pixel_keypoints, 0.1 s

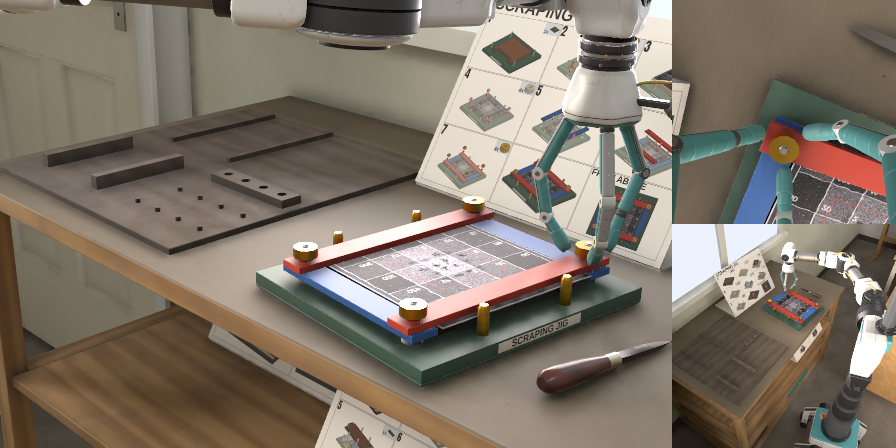R 281 24 1186, 0 93 36, -88 17 -45, 41, tips 0 -26 199, 23 13 199, -23 14 200. Base. Camera 508, 0 -93 -36

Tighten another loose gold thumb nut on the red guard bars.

R760376500769525499730538501t500502500i498499500m502498500 B500500500
